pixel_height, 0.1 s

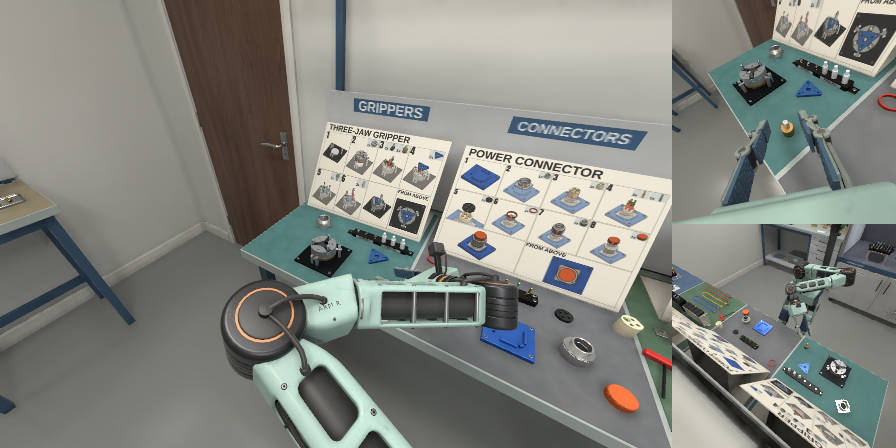R 144 506 460, -38 58 72, 87 -3 48, 50. Base. Camera 606, 0 59 81, 100 0 0

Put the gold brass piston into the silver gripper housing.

R390279091499499500500
